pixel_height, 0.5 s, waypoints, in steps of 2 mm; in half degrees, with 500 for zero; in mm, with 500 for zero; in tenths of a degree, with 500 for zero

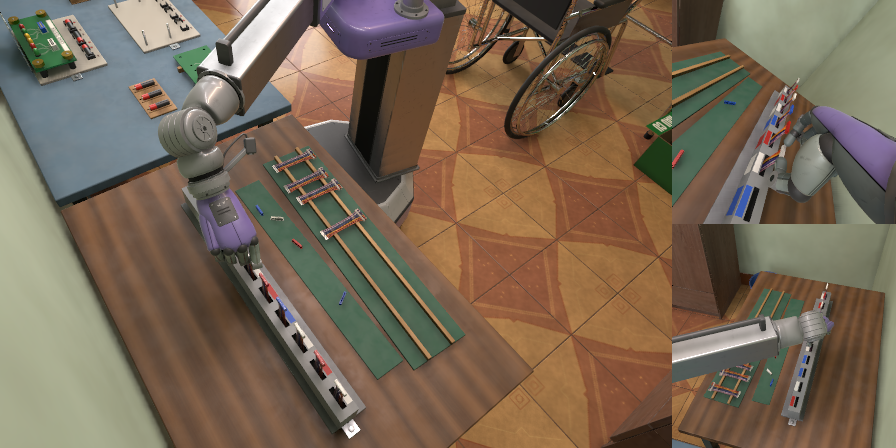R -105 685 413, 7 100 -3, 49 -6 -87, 4, tips 18 30 105, 18 64 105, 7 33 70, -8 28 64, -17 31 57. Base. Camera 1593, 6 81 58, 100 -7 0

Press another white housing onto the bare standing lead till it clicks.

R246256453500500500503t500498500i500503500m500501504r500500502l500500503 B500500500
